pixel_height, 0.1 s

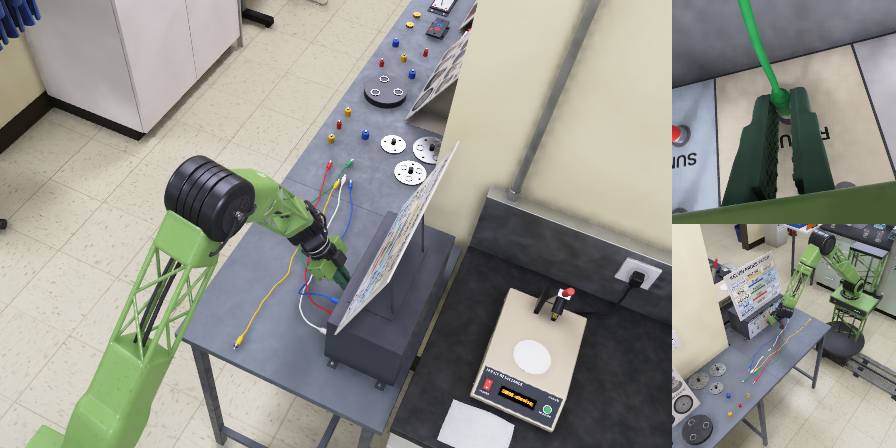R 117 1463 922, 55 79 -25, 42 0 91, 11. Base. Camera 1509, 4 79 61, 100 -5 0

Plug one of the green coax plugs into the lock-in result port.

R352288046499500499489 B500500500
